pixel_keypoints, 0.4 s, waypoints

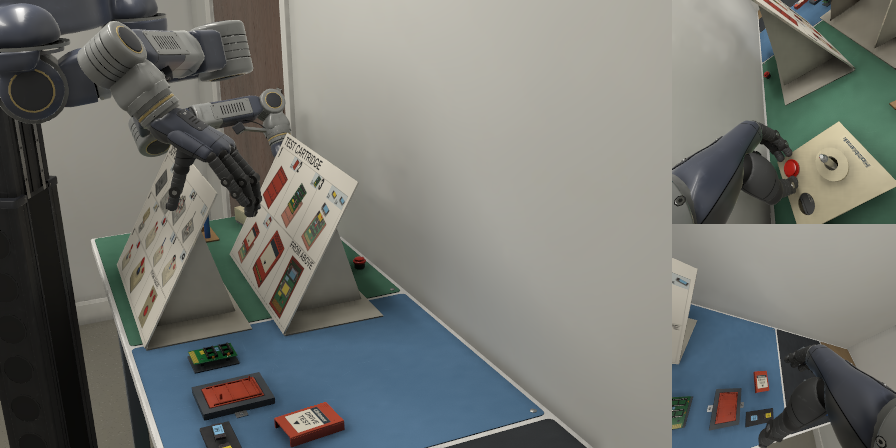R -171 -29 1124, 3 94 33, 99 2 -16, 96, tips 15 -12 123, 21 106 124, 4 106 125, -13 107 122, -28 104 102. L -122 -63 1997, -3 92 38, -56 -34 76, 28, tips 15 -23 124, 24 -66 126, 6 -67 125, -10 -42 59, -22 -41 54. Base. Camera 666, -4 -94 -34

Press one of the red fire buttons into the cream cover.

R369341500t500500500 L451384498446450496454458500t500493500i500504500m500504500r500501507l500502506 B500500500
